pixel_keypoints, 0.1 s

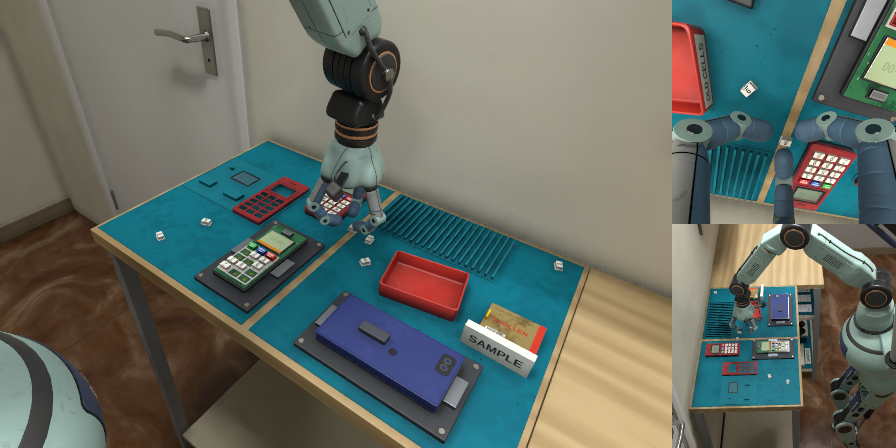R 20 -1 693, -5 79 61, -66 -48 57, 24, tips 0 -20 133, 17 10 132, -17 10 132. Base. Camera 471, 4 -79 -61

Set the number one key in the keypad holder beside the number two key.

R535404530540506533518492523t500500500i500500500m500500500 B500500500
